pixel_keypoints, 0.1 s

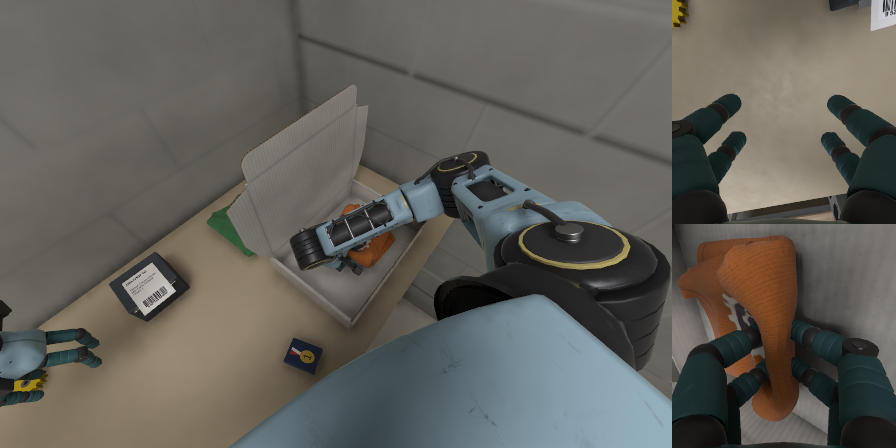R 27 75 725, 36 11 93, -51 85 10, 4, tips 19 -12 129, 19 8 128, -19 9 128, -19 -11 130. L -467 247 449, 0 58 82, 83 -46 33, 69, tips 18 43 131, 19 -42 131, -19 -43 131, -19 42 131. Base. Head -34 54. Camera 671, 0 -58 -81

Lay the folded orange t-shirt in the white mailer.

R492535497509536499506543497t499517492i500478487m500477487r500526485 L154696500260688502196740498t500500500i500500500r500500500 B500500500
